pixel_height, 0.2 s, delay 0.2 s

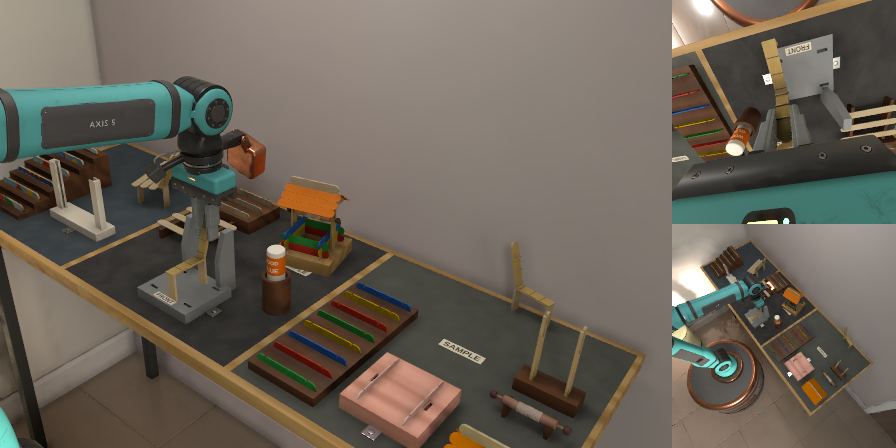R -203 588 1031, 0 100 0, -79 0 61, 18. Camera 735, 2 48 88, 100 -4 0

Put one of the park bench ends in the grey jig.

R211232138500500500482
